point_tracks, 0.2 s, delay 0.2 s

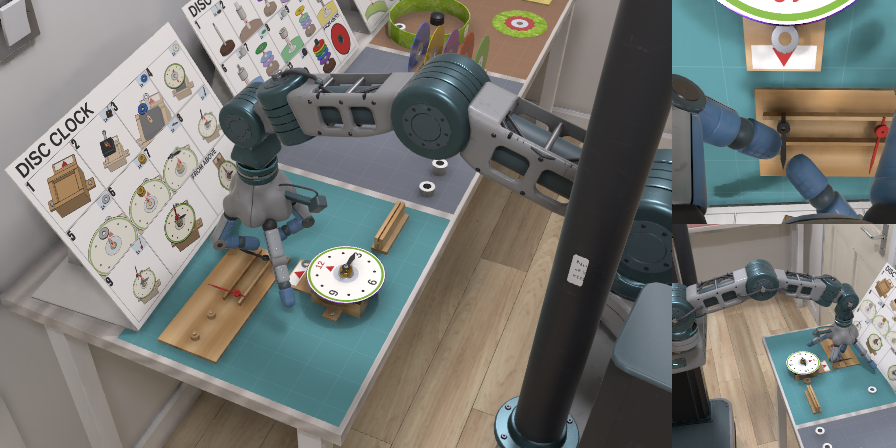R -112 43 1266, 0 73 68, -94 24 -25, 13, tips 0 -16 127, 124 0 138, 0 16 127, -124 0 138. Base. Camera 920, -1 -73 -68
0: (258.7, 192.6, 1.184)
1: (273.7, 247.7, 1.270)
2: (253.9, 252.7, 1.262)
3: (0.000, -0.016, 0.127)
4: (0.124, 0.000, 0.138)
5: (0.000, 0.016, 0.127)
6: (-0.124, 0.000, 0.138)
base: (0.000, 0.000, 0.000)

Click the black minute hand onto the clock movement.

0: (259.3, 201.6, 1.198)
1: (274.1, 255.5, 1.284)
2: (254.4, 260.5, 1.275)
3: (0.000, -0.015, 0.127)
base: (0.000, 0.000, 0.001)
